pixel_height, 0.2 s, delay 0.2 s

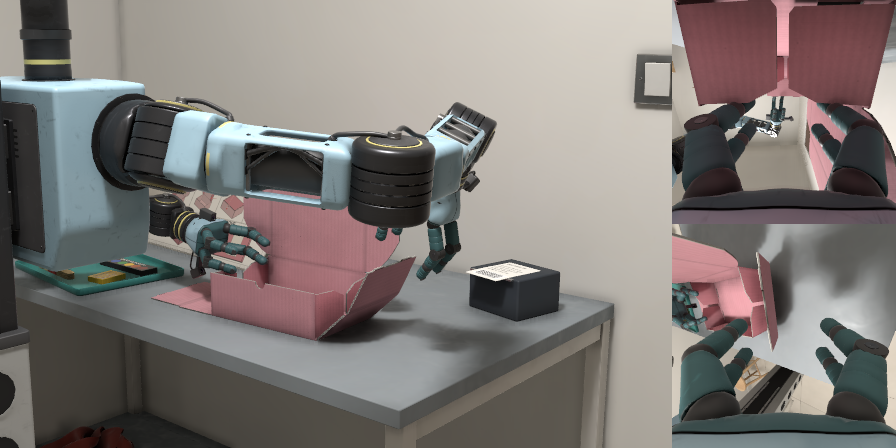R 114 320 1369, -30 85 42, 64 51 -58, 75, tips 19 -46 131, 19 46 131, -19 46 131, -19 -46 131. L -162 388 1611, 77 22 -60, 62 0 79, 63, tips 18 42 131, 19 -38 131, -19 -41 131, -19 41 131. Base. Camera 485, 0 20 98, 100 0 0

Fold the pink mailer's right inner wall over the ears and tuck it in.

R424267138506485498500t500500500i500500500m500500500r500500500 L245258091499500500507t501502500i500494500m500498500r500502500 B500500500
